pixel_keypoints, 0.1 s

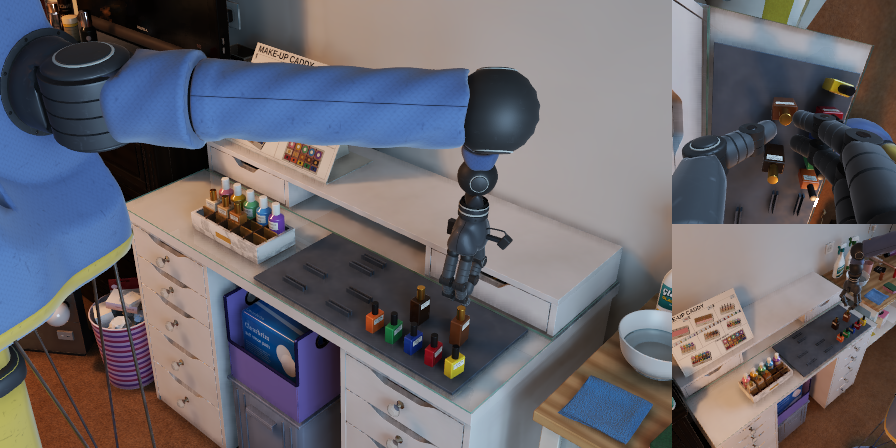R 265 138 1694, -2 88 48, -59 38 -71, 16, tips 0 -20 177, 15 19 178, -15 18 178. Base. Camera 1136, -1 -86 -51

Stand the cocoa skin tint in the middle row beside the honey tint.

R631524500630591501620605499t500497500i500502500m500503500 B500500500
